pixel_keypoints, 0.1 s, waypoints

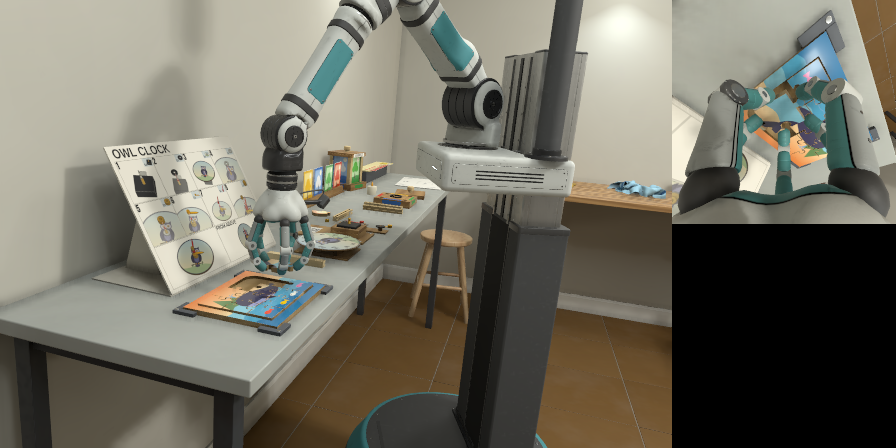R -114 75 1090, -6 97 23, -35 20 -92, 52, tips 0 -31 147, 34 -11 147, 21 29 147, -20 28 147, -35 -12 147. Base. Camera 388, 6 -97 -23

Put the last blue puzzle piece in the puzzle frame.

R445482501447563496437575507t500502499i498501499m498497499r501496499l503503499 B499500500
